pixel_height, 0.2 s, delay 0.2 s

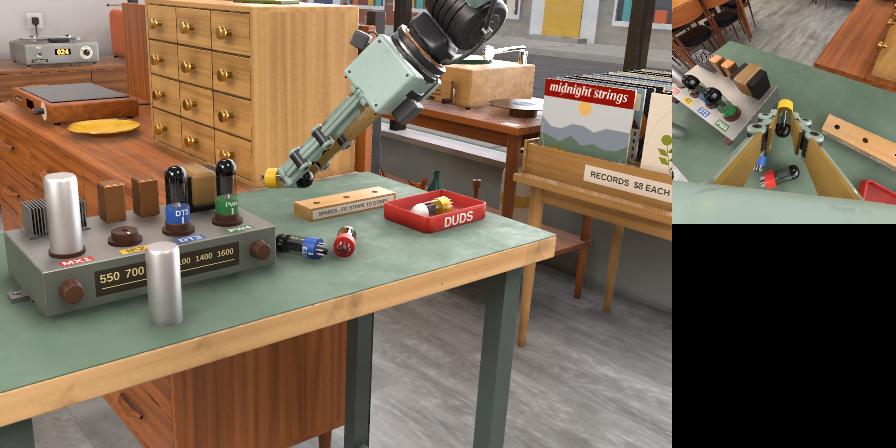R -50 278 1111, -67 72 18, 44 19 88, 26. Camera 393, 1 31 95, 100 -2 0

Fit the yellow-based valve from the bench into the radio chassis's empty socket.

R289140160474523491474
